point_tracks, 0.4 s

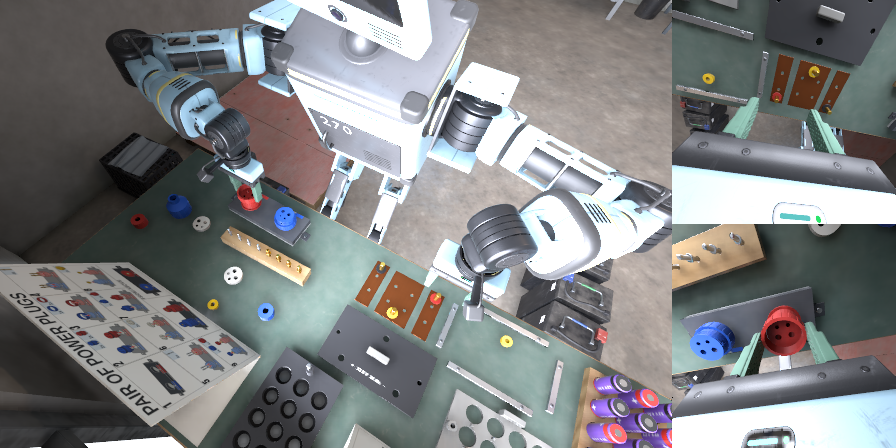R -235 -87 849, -3 53 85, -85 -45 26, 58. L 218 127 613, -4 52 85, -86 -45 24, 68. Base. Camera 754, 3 -53 -85
0: (236.6, 158.8, 0.748)
1: (258.6, 196.7, 0.840)
2: (235.8, 184.3, 0.859)
10: (473.3, 263.1, 0.511)
11: (426.7, 277.8, 0.624)
12: (469.8, 300.6, 0.603)
base: (0.000, 0.000, 0.000)

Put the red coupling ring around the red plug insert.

0: (237.2, 160.7, 0.754)
1: (257.5, 197.3, 0.846)
2: (237.8, 186.6, 0.864)
10: (473.3, 263.1, 0.511)
11: (426.7, 277.8, 0.624)
12: (469.8, 300.5, 0.603)
